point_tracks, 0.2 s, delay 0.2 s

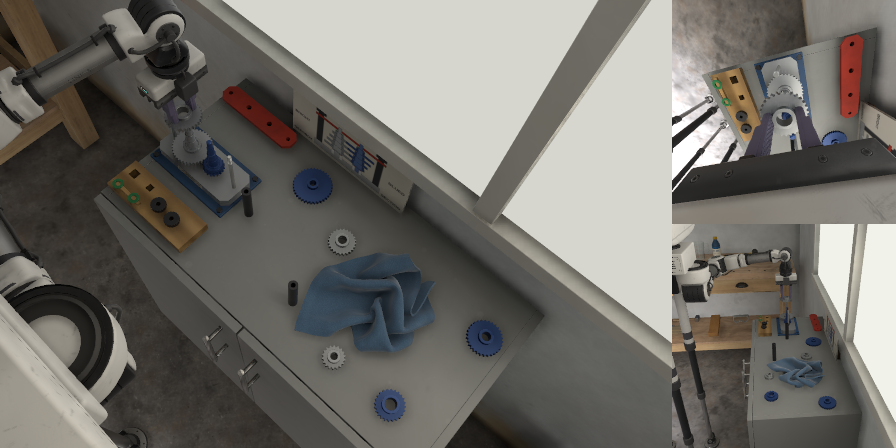R -277 -205 1091, -7 43 90, 67 -65 36, 31. Base. Camera 1081, 7 -44 -90
0: (168.6, 63.8, 0.983)
1: (169.6, 116.9, 1.081)
2: (191.2, 100.3, 1.100)
base: (0.000, 0.000, 0.000)

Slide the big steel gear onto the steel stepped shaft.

0: (170.2, 66.9, 0.989)
1: (177.5, 114.4, 1.093)
2: (185.9, 107.9, 1.101)
